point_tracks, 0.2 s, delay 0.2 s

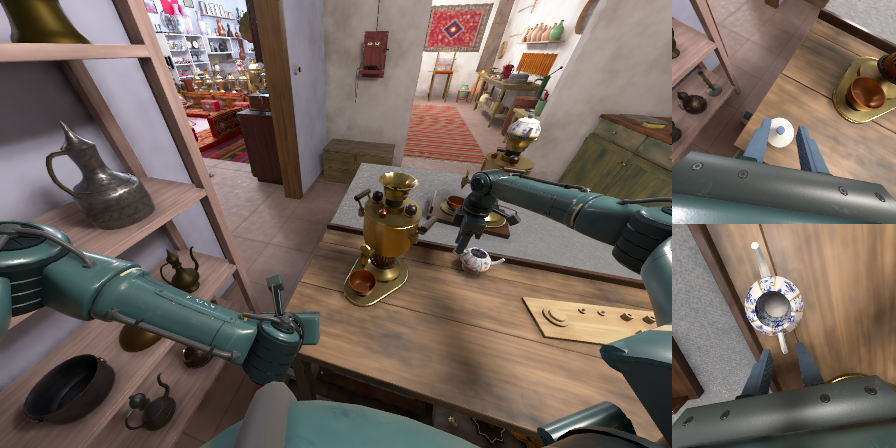R 376 63 681, 0 79 61, -38 57 -73, 33. L -86 207 505, 0 18 98, 100 -1 0, 36. Base. Head -14 38. Camera 553, 0 -79 -62
0: (473.9, 211.3, 0.607)
1: (458.7, 238.4, 0.700)
2: (459.0, 249.4, 0.661)
10: (285.4, 330.2, 0.387)
11: (309.3, 314.6, 0.505)
12: (284.6, 314.8, 0.505)
base: (0.000, 0.000, 0.000)
head: (-0.240, 0.664)

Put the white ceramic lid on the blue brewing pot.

0: (469.6, 220.4, 0.626)
1: (455.3, 245.5, 0.719)
2: (455.5, 256.7, 0.681)
10: (285.3, 330.2, 0.387)
11: (309.2, 314.6, 0.505)
12: (284.6, 314.8, 0.505)
